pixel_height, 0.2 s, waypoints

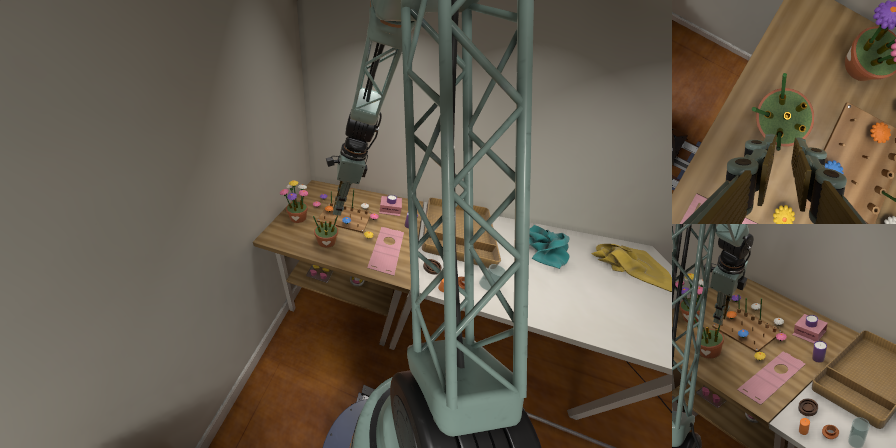R 9 538 749, -21 98 7, 2 -7 100, 22. Base. Head -28 40. Camera 740, 0 64 77, 100 0 0

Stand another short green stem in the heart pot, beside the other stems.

R338196228498500496500 B500500500
